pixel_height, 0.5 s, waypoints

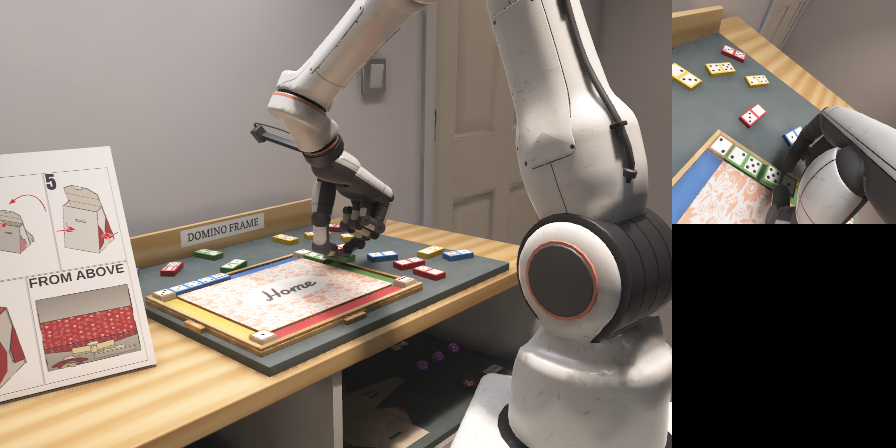R 5 328 1083, -8 99 -6, 69 10 71, 9, tips 24 44 155, 25 85 157, 9 64 89, -15 60 80, -31 60 72. Base. Camera 372, 0 24 97, 100 2 0

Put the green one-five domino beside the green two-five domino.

R341257040501504501491t501508497i501493497m500500500r501500500l501500500 B500500500
